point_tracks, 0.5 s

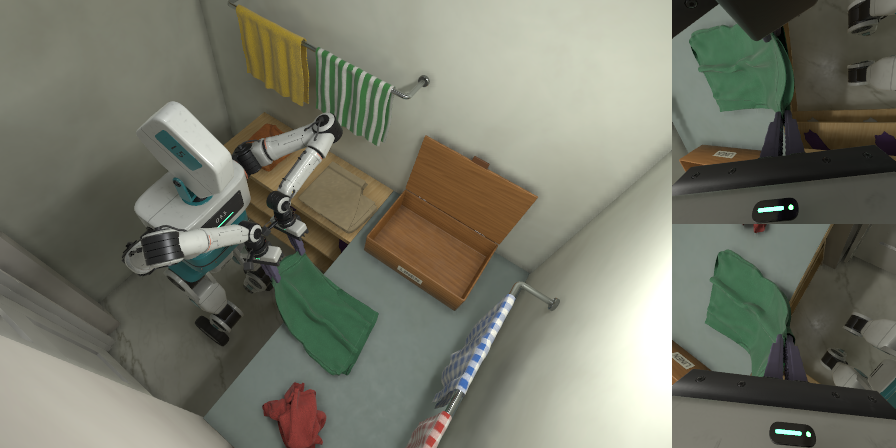R -212 191 1408, 21 65 73, -93 -10 35, 4. L -131 97 1468, 20 65 74, -78 -35 52, 5. Base. Camera 2303, 5 -51 -86
0: (263.2, 257.3, 1.320)
1: (277.9, 277.7, 1.404)
2: (271.8, 276.7, 1.412)
10: (290.0, 228.7, 1.380)
11: (296.8, 248.2, 1.475)
12: (301.8, 250.9, 1.462)
base: (0.000, 0.000, 0.000)

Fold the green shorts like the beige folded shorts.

0: (268.0, 257.6, 1.300)
1: (281.6, 277.9, 1.387)
2: (276.2, 277.0, 1.394)
10: (295.1, 228.6, 1.361)
11: (301.6, 248.3, 1.455)
12: (305.7, 250.5, 1.445)
